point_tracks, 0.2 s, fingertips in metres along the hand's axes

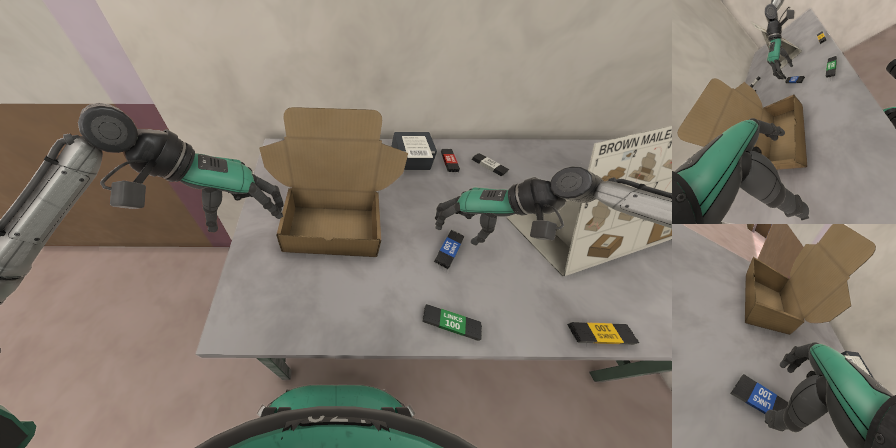R 282 17 578, -4 61 79, -82 -48 33, 66, tips 15 6 124, 24 87 125, 6 88 125, -10 40 66, -21 39 60. L -166 -11 462, 0 62 78, -94 27 -21, 96, tips 15 12 123, 24 -106 124, 6 -107 125, -10 -40 66, -22 -39 60. Base. Head 0 46. Camera 1319, 0 -62 -78
0: (483.4, 194.1, 0.483)
1: (475.7, 239.7, 0.564)
2: (439.2, 221.6, 0.592)
3 thumb: (0.015, 0.006, 0.124)
4 index: (0.024, 0.087, 0.125)
5 middle: (0.006, 0.088, 0.125)
6 ring: (-0.010, 0.040, 0.066)
7 little: (-0.021, 0.039, 0.060)
10: (221.9, 165.0, 0.368)
11: (212.3, 225.7, 0.450)
12: (276.2, 209.3, 0.474)
13 thumb: (0.015, 0.012, 0.123)
14 index: (0.024, -0.106, 0.124)
15 middle: (0.006, -0.107, 0.125)
16 ring: (-0.010, -0.040, 0.066)
17 little: (-0.022, -0.039, 0.060)
base: (0.000, 0.000, 0.000)
head: (0.000, 0.800)

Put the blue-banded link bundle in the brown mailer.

0: (479.4, 204.5, 0.503)
1: (470.9, 246.2, 0.586)
2: (439.0, 230.0, 0.611)
3 thumb: (0.015, 0.011, 0.124)
4 index: (0.024, 0.082, 0.125)
5 middle: (0.006, 0.083, 0.125)
10: (221.8, 165.0, 0.368)
11: (212.3, 225.7, 0.450)
12: (276.2, 209.3, 0.474)
17 little: (-0.021, -0.039, 0.060)
